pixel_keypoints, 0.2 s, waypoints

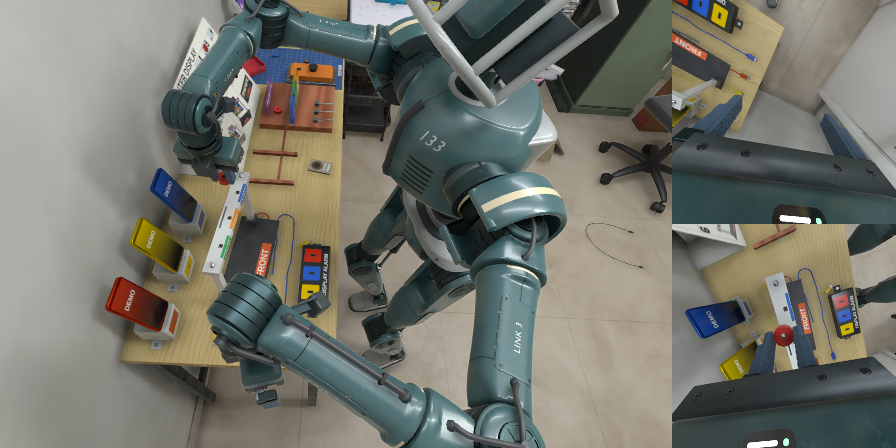R -234 -99 785, -1 37 93, 99 16 -5, 26. L -105 204 569, -5 55 83, 23 82 -52, 110. Base. Camera 906, 6 -54 -84

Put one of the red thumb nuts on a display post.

R359405426373453435383453439 L420664500436769500424639500 B500500500
